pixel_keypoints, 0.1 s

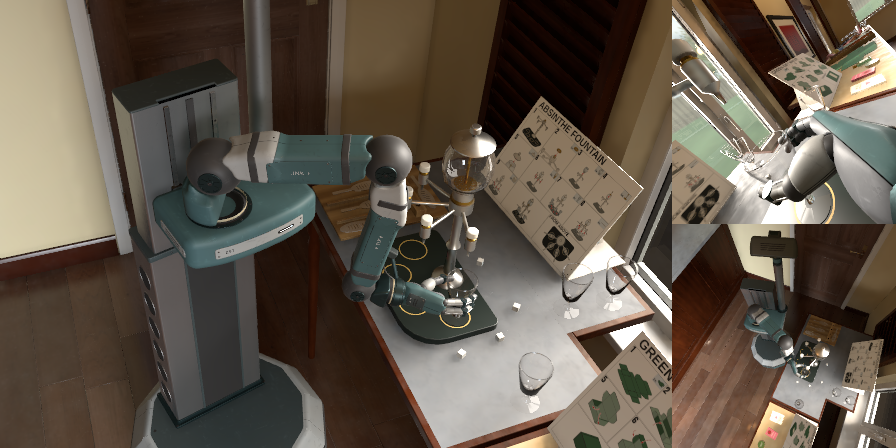R 284 151 1778, 82 -19 55, 54 58 -61, 60, tips 16 8 124, 24 85 125, 7 81 125. Base. Camera 1415, 4 -74 -67

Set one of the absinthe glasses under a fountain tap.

R583616500608576503636617496t500490500i500510500m500513500
